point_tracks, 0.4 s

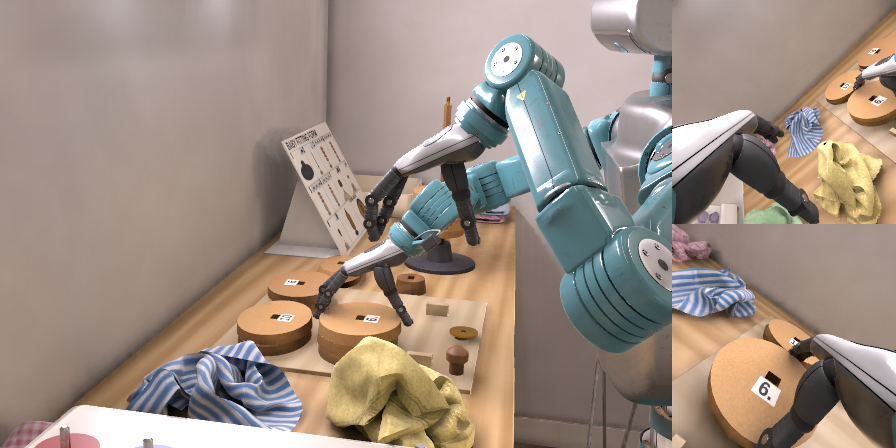R 38 155 1293, -10 99 7, -98 -11 18, 96, tips 15 -31 112, 21 115 119, 4 111 124. L 107 10 969, -2 97 24, 98 7 -21, 96, tips 15 12 123, 21 -106 124, 4 -106 125. Base. Camera 1289, 2 -97 -24
0: (366.2, 245.4, 1.285)
1: (393.9, 323.4, 1.283)
2: (323.7, 313.8, 1.304)
3: (0.015, -0.031, 0.112)
4: (0.021, 0.115, 0.119)
5: (0.004, 0.111, 0.124)
10: (428.0, 132.9, 0.940)
11: (471.3, 234.9, 0.957)
12: (376.1, 227.7, 0.981)
13: (0.015, 0.012, 0.123)
14: (0.021, -0.106, 0.124)
15: (0.004, -0.106, 0.125)
base: (0.000, 0.000, 0.000)

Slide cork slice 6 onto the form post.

0: (366.3, 246.3, 1.285)
1: (394.3, 324.1, 1.283)
2: (324.1, 314.8, 1.304)
3: (0.015, -0.009, 0.122)
4: (0.020, 0.099, 0.124)
5: (0.004, 0.106, 0.122)
10: (427.9, 133.0, 0.940)
11: (471.2, 235.0, 0.957)
12: (376.0, 227.8, 0.981)
